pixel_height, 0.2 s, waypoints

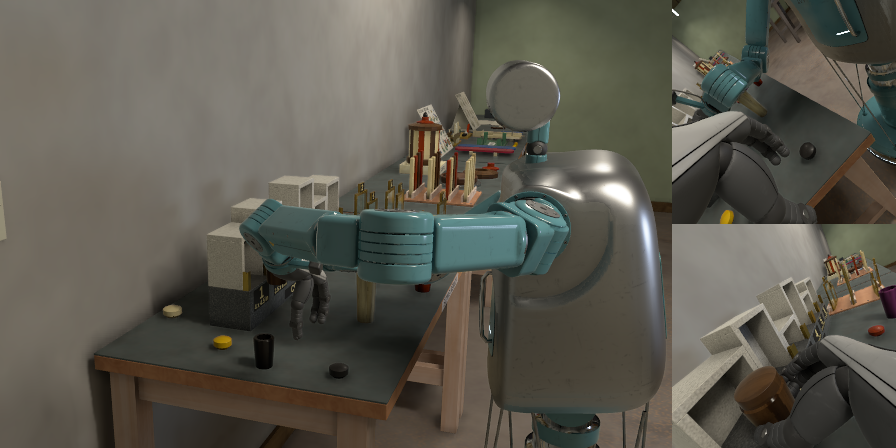R -116 461 1503, -89 36 27, 29 1 96, 44, tips 15 13 124, 21 72 125, 4 72 125. L -42 471 1148, 0 100 0, -44 0 -90, 61, tips 15 -8 124, 21 -85 125, 4 -84 125. Base. Camera 612, 0 25 97, 100 -1 0

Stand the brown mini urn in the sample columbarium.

R275256150500501500485t501517498i500489498m500494498 L307322142500495500501t500501500i501500500m499500500 B500500500
